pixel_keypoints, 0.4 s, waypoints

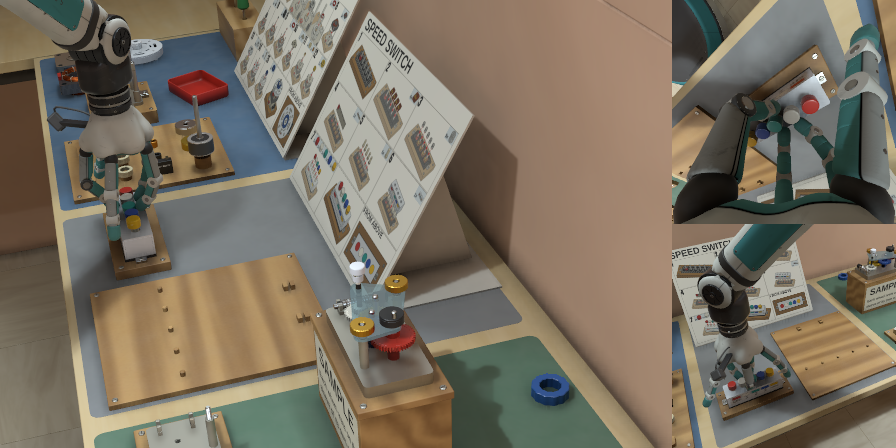R -308 -36 1641, 6 86 50, 96 -19 21, 26, tips 0 -21 146, 100 -32 140, 12 17 147, -12 17 146, -93 -30 143. Camera 1642, -6 -86 -50

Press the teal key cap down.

R280357494276471494311462495t500498500i510496492m501502500r499502500l481493487
